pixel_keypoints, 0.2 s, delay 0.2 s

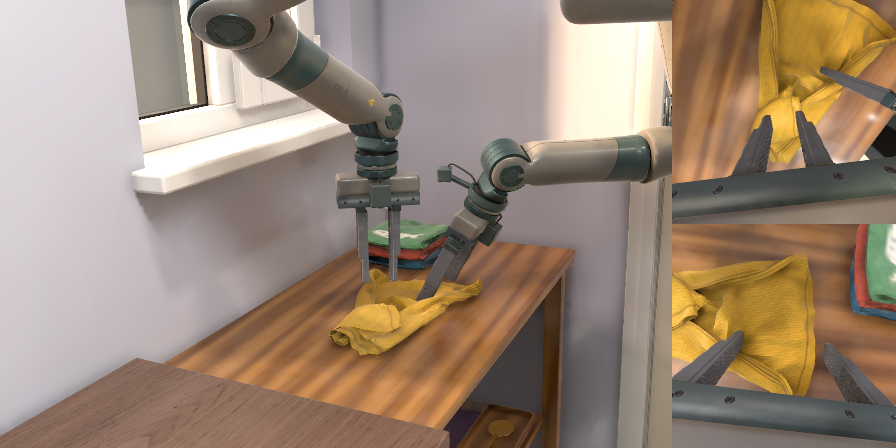R 186 110 1372, -36 80 48, 49 -28 83, 116. L 71 80 1244, 4 96 28, 100 -5 6, 35. Base. Camera 1285, -5 -96 -27

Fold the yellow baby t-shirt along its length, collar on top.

R630511500587610503615571499 L545486484562594479532593488 B500500500
